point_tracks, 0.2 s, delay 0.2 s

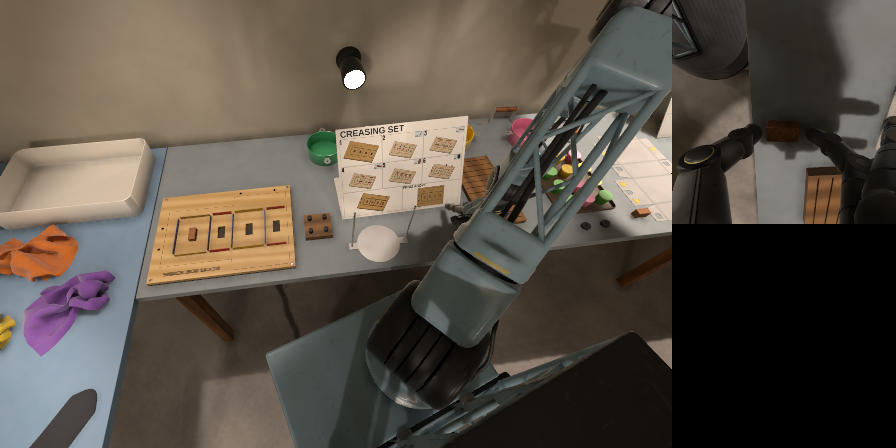R 422 48 1038, -1 52 85, -12 -85 52, 59, tips 0 -42 176, 30 124 157, 0 40 178, -30 124 157. Base. Head -25 56. Camera 923, 0 -55 -83
0: (481.8, 217.9, 0.936)
1: (471.3, 249.0, 1.018)
2: (463.1, 227.6, 1.059)
3: (0.000, -0.042, 0.176)
4: (0.030, 0.124, 0.157)
5: (0.000, 0.040, 0.178)
6: (-0.030, 0.124, 0.157)
base: (0.000, 0.000, 0.000)
head: (-0.437, 0.983)

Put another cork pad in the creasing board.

0: (481.7, 217.9, 0.936)
1: (470.7, 247.6, 1.020)
2: (463.6, 228.9, 1.056)
3: (0.000, -0.037, 0.176)
4: (0.030, 0.125, 0.157)
5: (0.000, 0.036, 0.178)
6: (-0.030, 0.123, 0.157)
